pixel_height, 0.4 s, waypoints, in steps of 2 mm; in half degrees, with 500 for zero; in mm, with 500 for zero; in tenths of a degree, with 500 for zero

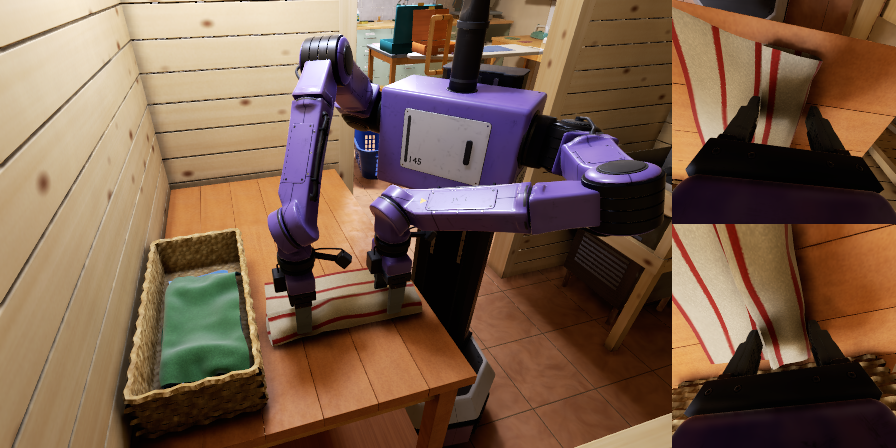R -74 576 561, 0 100 0, 26 0 -96, 66. L 106 575 612, 0 100 0, 26 0 -96, 66. Base. Camera 1418, 0 54 84, 100 0 0

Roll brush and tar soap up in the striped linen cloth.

R289261451500500500490 L372246451500500500490
